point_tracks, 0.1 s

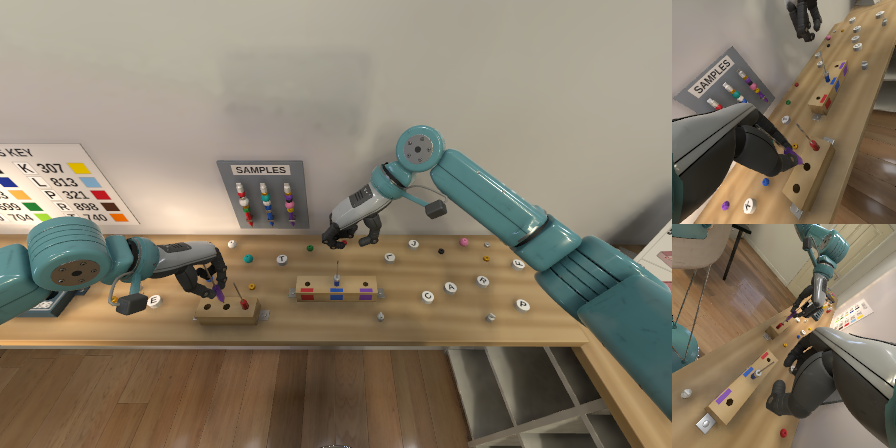R 30 45 515, 0 71 71, -99 11 -11, 14, tips 17 26 107, 17 67 108, 7 43 73. L -229 121 497, 12 75 65, -50 61 -61, 0, tips 15 -36 124, 16 -57 125, 7 -44 71. Base. Head 0 45. Camera 549, 0 -71 -71
0: (353.2, 198.9, 0.430)
1: (358.8, 244.8, 0.517)
2: (341.8, 246.9, 0.513)
3: (0.017, 0.026, 0.107)
4: (0.017, 0.067, 0.108)
5: (0.007, 0.043, 0.073)
10: (183.4, 242.3, 0.419)
11: (210.6, 290.7, 0.491)
12: (218.8, 282.7, 0.504)
13: (0.015, -0.036, 0.124)
14: (0.016, -0.057, 0.125)
15: (0.007, -0.044, 0.071)
base: (0.000, 0.000, 0.000)
head: (0.000, 0.785)

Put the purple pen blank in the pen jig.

0: (376.1, 200.9, 0.445)
1: (378.1, 246.3, 0.530)
2: (361.2, 246.3, 0.530)
4: (0.018, 0.067, 0.108)
5: (0.007, 0.043, 0.074)
10: (174.6, 226.2, 0.384)
11: (205.3, 281.0, 0.455)
12: (214.3, 272.7, 0.467)
13: (0.016, -0.046, 0.121)
14: (0.017, -0.046, 0.122)
15: (0.007, -0.044, 0.068)
